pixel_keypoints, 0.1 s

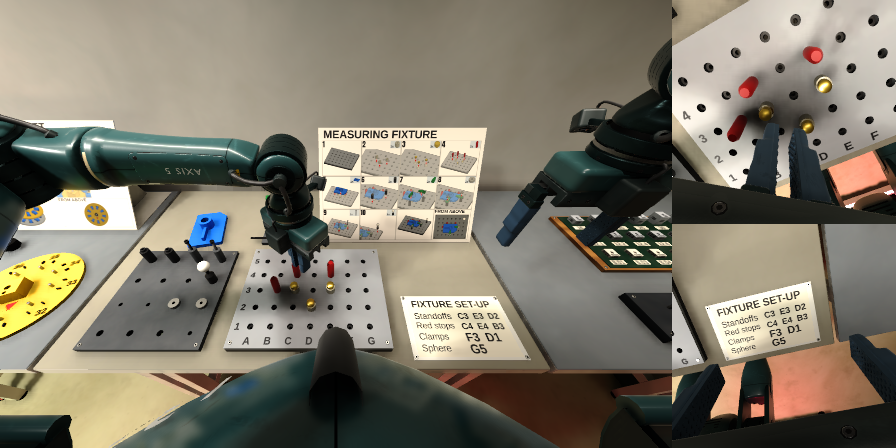R 306 18 324, 0 72 70, 100 0 0, 110. L -67 74 432, 0 72 69, 77 44 -46, 11. Base. Head 0 44. Camera 480, 0 -72 -69

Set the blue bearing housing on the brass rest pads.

R782403500 L432466551458545532432527551
